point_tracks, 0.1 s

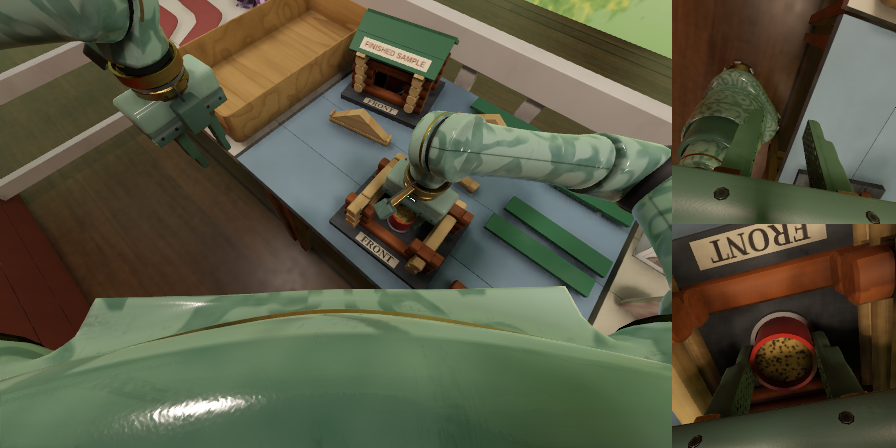R 140 -18 485, 1 38 92, -76 -60 25, 48. L -206 -122 388, 0 38 93, 63 -72 30, 36. Base. Camera 1325, 0 -39 -92
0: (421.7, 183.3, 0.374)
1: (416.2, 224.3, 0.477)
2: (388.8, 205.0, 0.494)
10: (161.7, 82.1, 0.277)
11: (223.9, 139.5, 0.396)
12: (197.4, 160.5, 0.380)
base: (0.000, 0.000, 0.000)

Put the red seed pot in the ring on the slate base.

0: (421.5, 183.3, 0.375)
1: (419.1, 226.2, 0.475)
2: (386.0, 203.0, 0.496)
10: (161.7, 82.1, 0.277)
11: (224.0, 139.6, 0.396)
12: (197.4, 160.5, 0.380)
